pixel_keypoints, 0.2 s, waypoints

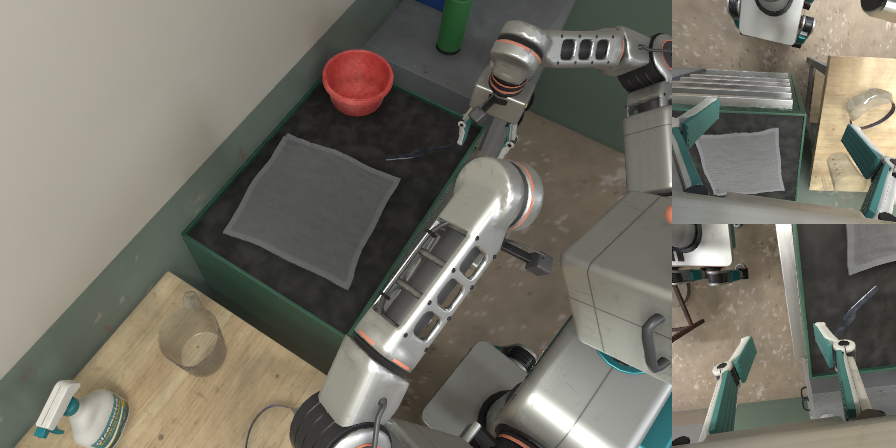R 310 -169 1149, 0 49 87, -87 -43 24, 75. L 185 92 857, 0 48 88, -67 65 -36, 144. Camera 1126, 0 -48 -88

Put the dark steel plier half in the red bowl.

R647322533651392529618360533 L632536500
